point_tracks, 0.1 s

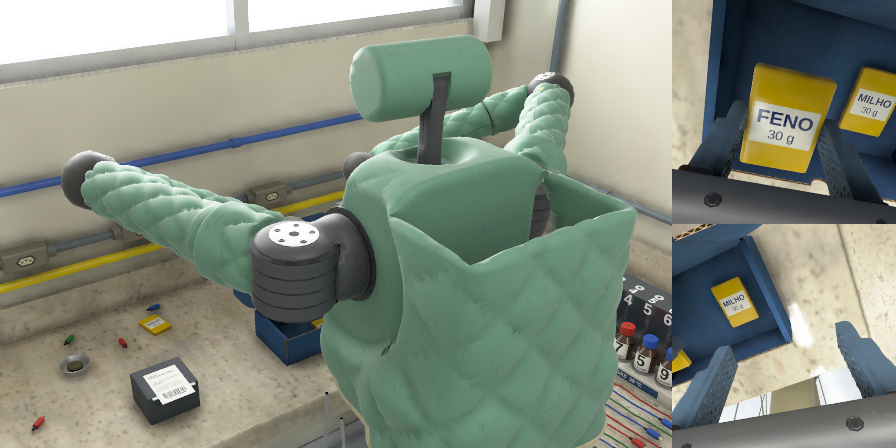R 57 52 1880, -1 89 45, 91 -17 37, 77. L -110 212 1838, -1 90 44, 82 -24 52, 54. Base. Camera 1121, 1 -89 -45
0: (358.4, 201.2, 1.826)
1: (339.9, 246.7, 1.862)
2: (373.8, 240.0, 1.897)
10: (291.1, 265.4, 1.785)
11: (304.0, 302.4, 1.857)
12: (279.0, 311.2, 1.819)
base: (0.000, 0.000, 0.000)

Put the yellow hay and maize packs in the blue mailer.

0: (375.1, 200.8, 1.862)
1: (356.1, 244.5, 1.903)
2: (390.9, 239.7, 1.928)
10: (293.6, 280.2, 1.810)
11: (306.1, 316.2, 1.881)
12: (282.6, 324.7, 1.846)
